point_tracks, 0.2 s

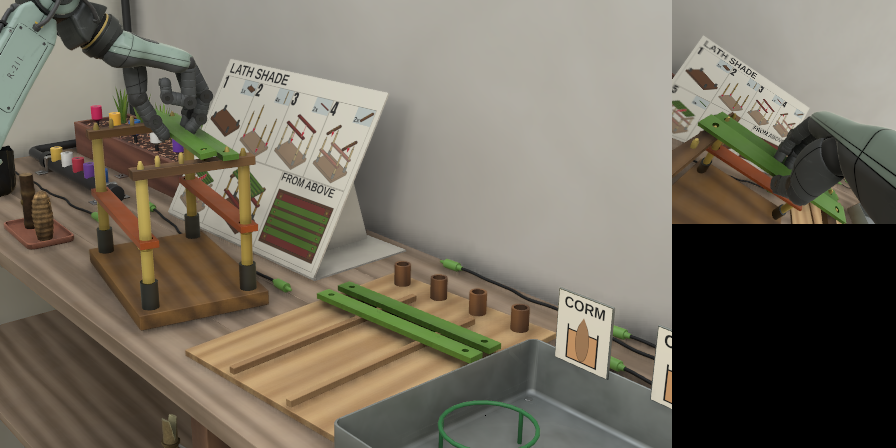R -240 -147 1441, 19 89 41, 88 -35 33, 19, tips 19 36 149, 31 75 150, 8 75 150, -13 51 68. Base. Camera 585, -1 -94 -33
0: (152.5, 46.9, 1.392)
1: (162.0, 128.7, 1.435)
2: (186.6, 120.5, 1.448)
3: (0.019, 0.036, 0.149)
4: (0.031, 0.075, 0.150)
5: (0.008, 0.075, 0.150)
6: (-0.013, 0.051, 0.068)
base: (0.000, 0.000, 0.000)

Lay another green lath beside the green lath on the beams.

0: (144.8, 49.5, 1.389)
1: (160.8, 130.2, 1.435)
2: (184.9, 120.0, 1.448)
3: (0.019, 0.035, 0.149)
5: (0.008, 0.076, 0.150)
